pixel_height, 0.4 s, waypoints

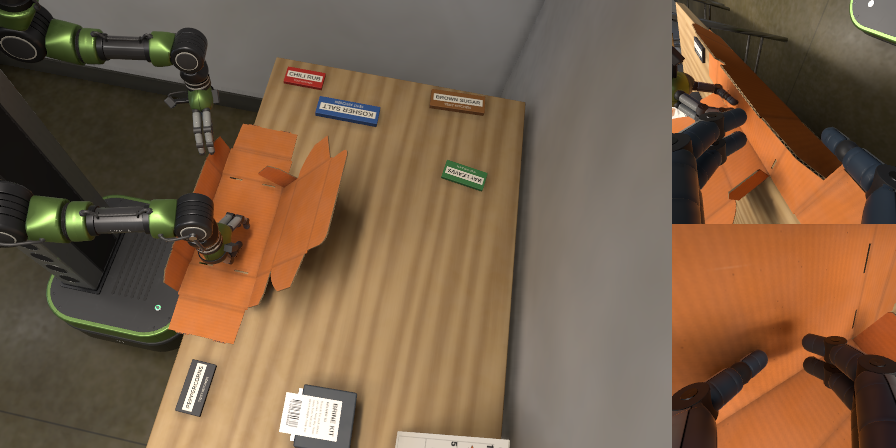R -200 1169 514, 29 80 52, 16 -58 80, 31, tips 0 -23 145, 12 24 147, -12 24 147. L -288 1127 737, 10 66 -74, -9 75 66, 67, tips 0 43 145, 12 -41 146, -12 -41 146. Base. Camera 1200, 2 91 42, 100 -2 0

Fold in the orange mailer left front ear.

R238237018500500501535t500465502i500500500m500500500 L214146071500502500501t500499500i500500500m500500500 B500500500
